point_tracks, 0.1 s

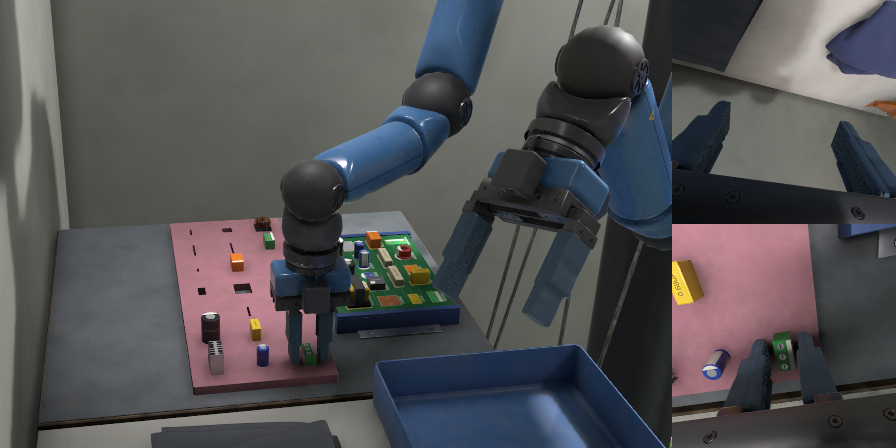R -36 163 1280, -3 91 41, 98 -6 21, 27. L 131 58 825, -46 87 -19, 61 15 -78, 94. Base. Camera 700, 3 -91 -41
0: (309.7, 265.8, 1.232)
1: (289.7, 350.2, 1.275)
2: (325.1, 347.2, 1.285)
10: (551.6, 168.9, 0.847)
11: (544.8, 307.3, 0.780)
12: (444.8, 279.3, 0.869)
base: (0.000, 0.000, 0.000)

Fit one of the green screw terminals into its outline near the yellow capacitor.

0: (309.8, 265.4, 1.232)
1: (295.4, 349.4, 1.277)
2: (319.7, 347.4, 1.284)
10: (551.8, 168.9, 0.847)
11: (544.8, 307.4, 0.780)
12: (444.8, 279.2, 0.869)
